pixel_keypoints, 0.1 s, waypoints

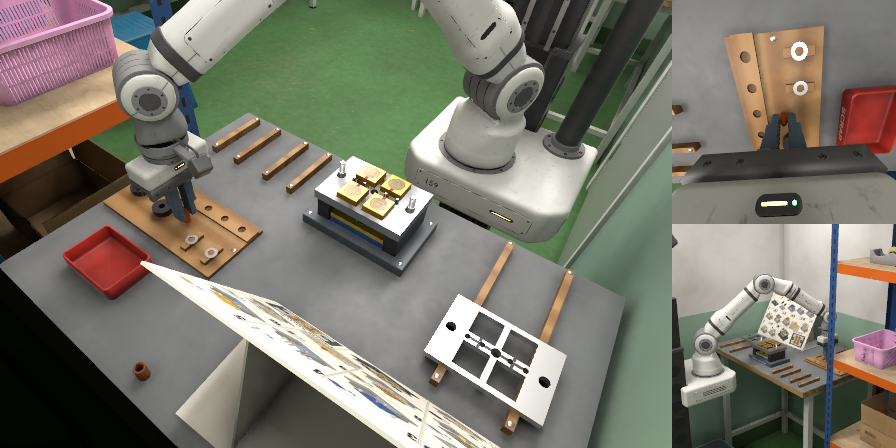R -251 -23 688, -5 67 74, -58 58 -57, 11. Camera 545, 6 -67 -74

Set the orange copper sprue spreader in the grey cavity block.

R334368469357456468347465477
